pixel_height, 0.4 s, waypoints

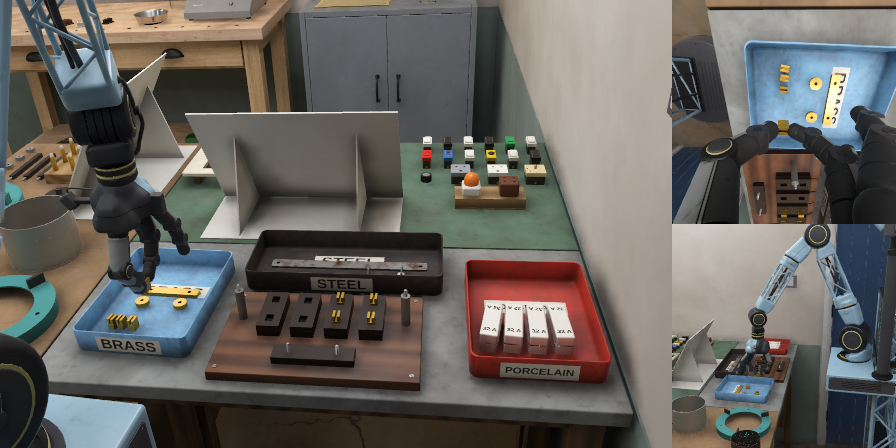R -352 587 885, 0 100 0, 19 0 98, 10, tips 0 -19 175, 30 95 176, 0 15 177, -30 95 176. Camera 686, -3 50 87, 100 6 0

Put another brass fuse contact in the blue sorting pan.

R133290065500500501490t500510496i500500500m500484493r500500500
